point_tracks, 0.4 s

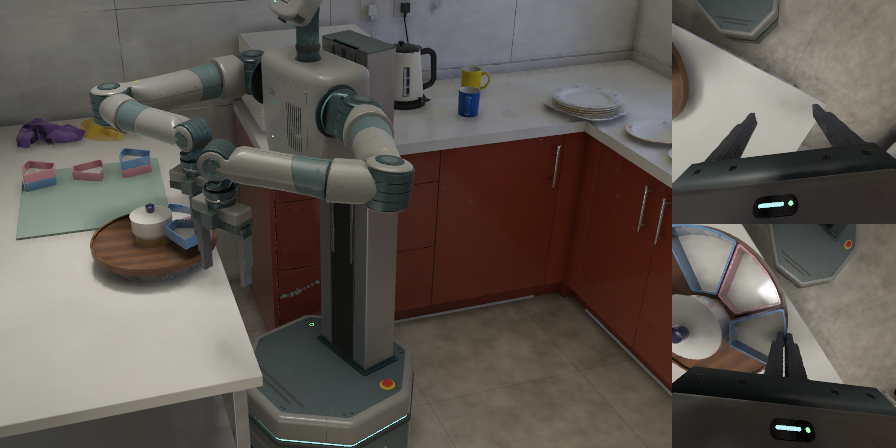R -333 20 2034, 0 88 48, 90 21 -38, 4. L -234 101 1753, 0 88 48, 79 29 -54, 104. Base. Camera 1104, 0 -88 -48
0: (196.6, 187.5, 1.976)
1: (196.5, 229.9, 2.038)
2: (204.6, 232.0, 2.029)
10: (221.5, 220.7, 1.696)
11: (246.8, 279.6, 1.720)
12: (204.8, 260.9, 1.787)
base: (0.000, 0.000, 0.000)

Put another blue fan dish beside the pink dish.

0: (196.6, 196.5, 1.989)
1: (197.2, 238.5, 2.051)
2: (203.8, 240.3, 2.043)
10: (221.4, 220.7, 1.696)
11: (246.6, 279.6, 1.720)
12: (204.7, 260.9, 1.787)
